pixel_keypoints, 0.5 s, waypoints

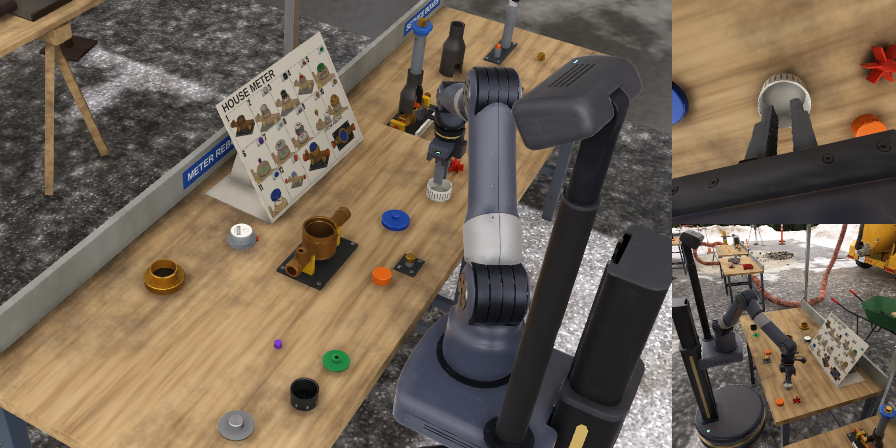R 250 -114 2117, -6 75 65, 49 -55 68, 16. Base. Camera 1314, 6 -76 -64

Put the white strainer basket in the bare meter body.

R609377507598447503607430509 B501501500
